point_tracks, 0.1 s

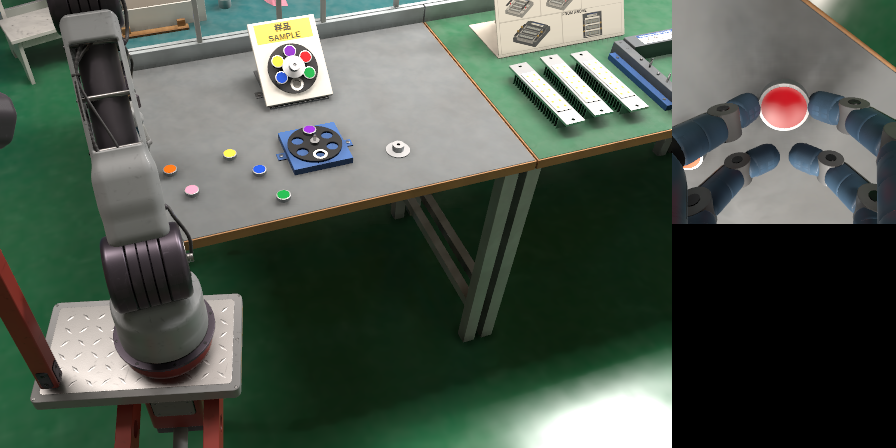R -475 -165 1601, -1 69 72, -80 -44 40, 28, tips 18 -21 146, 18 23 146, -18 11 143, -18 -11 143. Base. Camera 1084, 1 -70 -72
0: (118.9, 109.9, 1.514)
1: (137.0, 156.0, 1.591)
2: (122.9, 147.8, 1.611)
3: (0.018, -0.021, 0.146)
4: (0.018, 0.023, 0.146)
5: (-0.018, 0.011, 0.143)
6: (-0.018, -0.011, 0.143)
base: (0.000, 0.000, 0.000)

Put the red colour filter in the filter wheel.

0: (134.9, 99.7, 1.505)
1: (149.8, 145.5, 1.584)
2: (140.4, 139.5, 1.599)
3: (0.018, -0.016, 0.145)
4: (0.018, 0.016, 0.145)
5: (-0.018, 0.015, 0.145)
6: (-0.018, -0.015, 0.145)
